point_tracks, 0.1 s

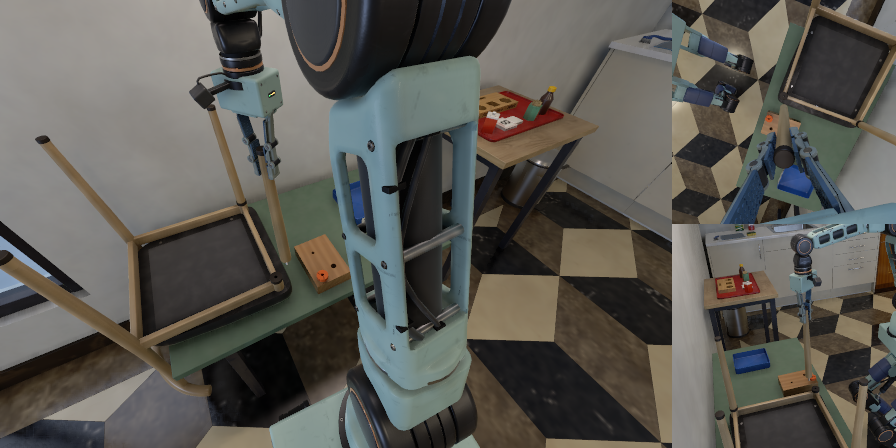R -144 -119 580, 1 70 72, -90 -31 32, 22. Base. Camera 794, 0 -69 -72
0: (251.7, 107.4, 0.494)
1: (273.3, 167.8, 0.573)
2: (256.5, 162.7, 0.586)
base: (0.000, 0.000, 0.000)

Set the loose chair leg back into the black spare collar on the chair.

0: (247.1, 106.2, 0.484)
1: (268.3, 166.6, 0.566)
2: (253.1, 163.8, 0.574)
